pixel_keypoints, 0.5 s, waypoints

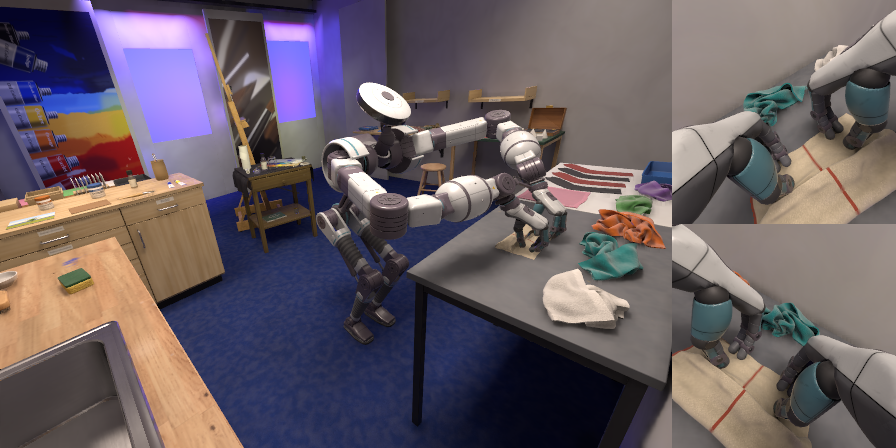R 705 75 1126, 17 85 49, 74 22 -63, 13, tips 22 41 153, 30 75 155, 6 74 154. L 800 37 1189, -5 93 36, -52 -33 79, 14, tips 22 -41 153, 30 -75 154, 6 -75 154. Base. Camera 1407, -8 -91 -41

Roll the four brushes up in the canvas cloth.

R694487501683527504696532498t500494500i500506500m499508501 L712468501698509505710516497t500502500i500496500m500495500 B500500500
